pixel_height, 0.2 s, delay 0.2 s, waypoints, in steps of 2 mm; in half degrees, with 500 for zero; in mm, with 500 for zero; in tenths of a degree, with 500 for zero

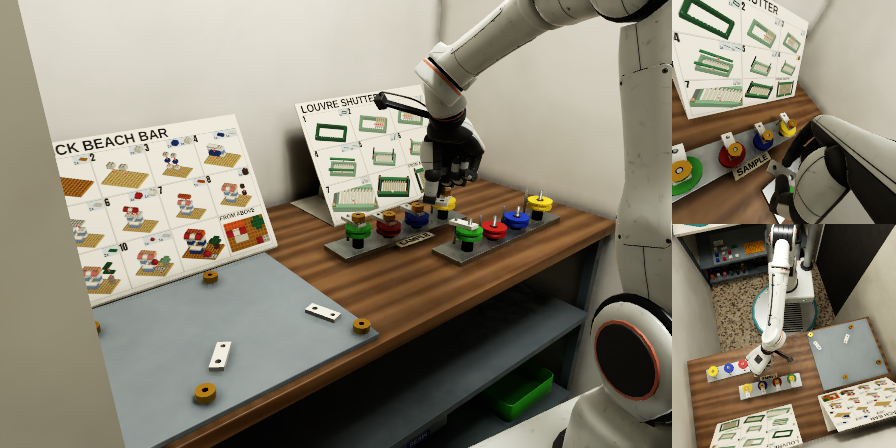R 197 400 987, -6 99 -10, 41 12 91, 6, tips 25 47 155, 25 84 157, 9 64 89, -15 61 79, -32 59 72. Base. Camera 1330, 0 41 91, 100 1 0

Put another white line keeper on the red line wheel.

R461198465499533499494t501507497i501494497m500499500r500500500l501499502 B500500500
